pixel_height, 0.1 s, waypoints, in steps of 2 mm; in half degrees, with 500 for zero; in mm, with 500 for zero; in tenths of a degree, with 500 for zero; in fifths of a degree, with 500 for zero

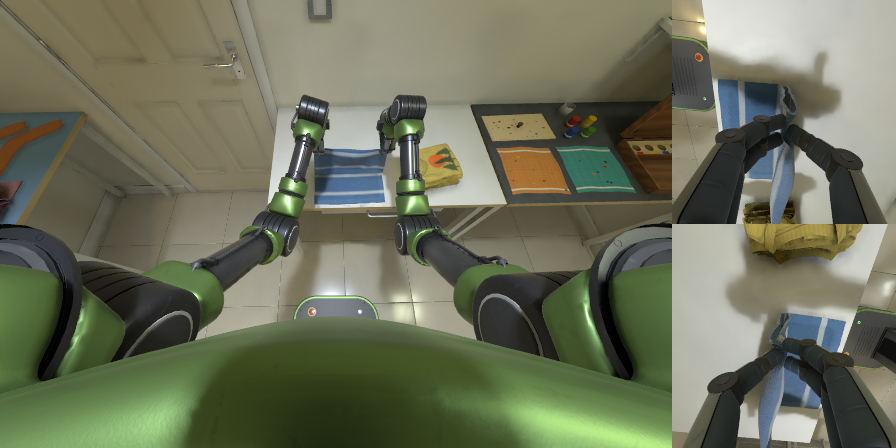R 180 659 604, 0 100 1, 25 1 -97, 0, tips 0 -10 145, 12 7 147, -12 5 147. L -63 660 598, 0 100 1, -2 -1 100, 0, tips 0 11 145, 12 -5 146, -12 -7 146. Base. Head 0 66. Camera 1602, 0 91 40, 100 0 0

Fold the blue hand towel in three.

R383155466501499500501t500528484i500478489m500477488 L318156465500500500501t500473485i500521489m500521489 B500500500 E501500
